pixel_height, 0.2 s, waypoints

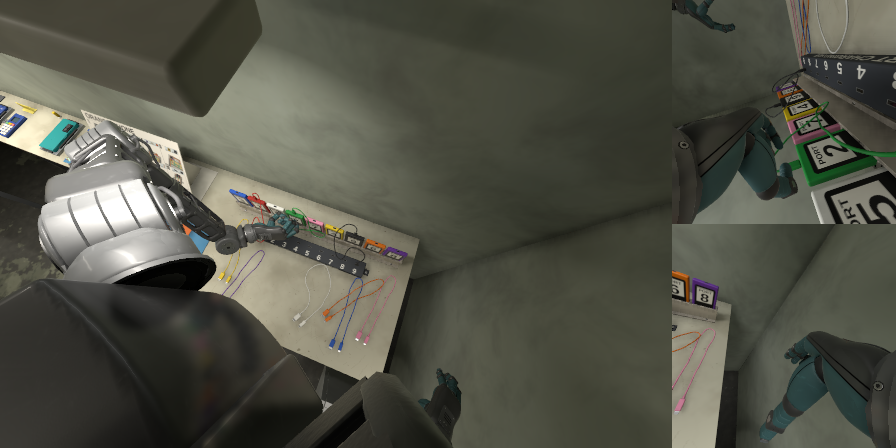R 231 714 -212, -1 100 -1, 80 1 60, 96, tips 15 -12 123, 21 106 124, 4 106 125, -13 107 122. L -160 797 292, 50 30 81, -86 8 50, 14, tips 17 -27 106, 18 -67 108, 6 -43 74, -10 -41 66. Base. Camera 971, 0 95 32, 100 0 0

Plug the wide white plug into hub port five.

R425389257 L290218175496519505501t500501500i500499500m500500500r500500499 B500500500
